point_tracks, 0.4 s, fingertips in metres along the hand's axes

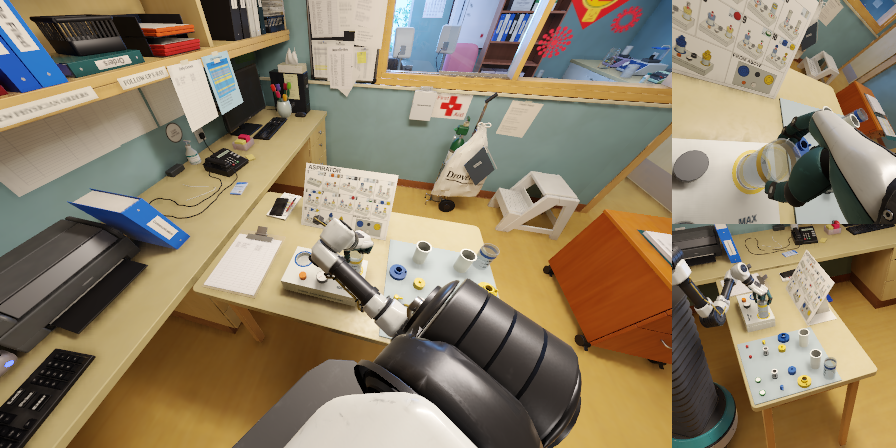R 67 106 793, 0 71 71, 70 -51 51, 52, tips 15 12 124, 24 79 125, 7 80 125, -10 42 56, -22 42 51. Base. Head -43 45. Camera 1561, 0 -70 -71
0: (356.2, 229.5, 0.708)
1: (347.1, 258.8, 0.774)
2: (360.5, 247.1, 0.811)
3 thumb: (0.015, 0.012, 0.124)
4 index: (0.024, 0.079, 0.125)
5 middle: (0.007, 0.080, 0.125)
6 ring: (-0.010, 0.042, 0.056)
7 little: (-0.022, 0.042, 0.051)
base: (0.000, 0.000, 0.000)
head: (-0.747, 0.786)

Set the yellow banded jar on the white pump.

0: (355.7, 233.4, 0.720)
1: (348.2, 260.6, 0.791)
2: (358.7, 251.3, 0.820)
3 thumb: (0.016, 0.035, 0.121)
4 index: (0.022, 0.068, 0.123)
5 middle: (0.006, 0.069, 0.123)
6 ring: (-0.010, 0.042, 0.057)
